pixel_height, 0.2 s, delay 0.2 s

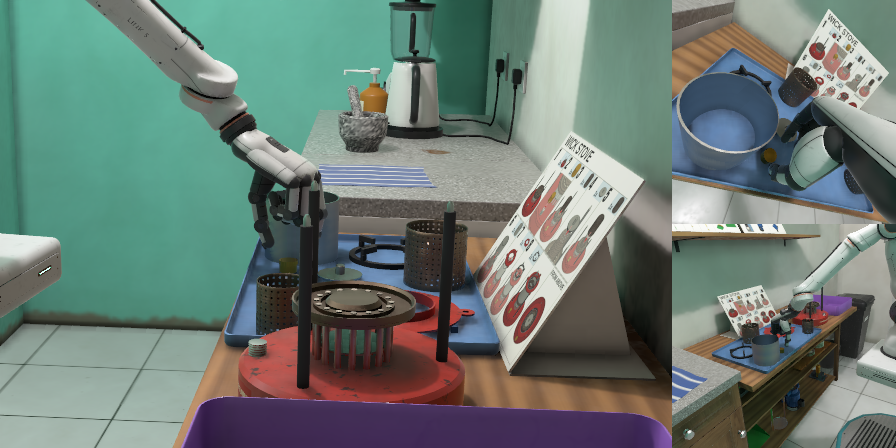R -70 429 1640, 1 100 0, 97 -1 -23, 28, tips 21 32 177, 22 101 178, 9 62 105, -14 57 94, -31 55 85. Camera 492, 1 24 97, 100 -3 0

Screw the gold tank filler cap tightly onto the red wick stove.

R287239061500500500501t500500500i500500500m500501499r500500500l500500500
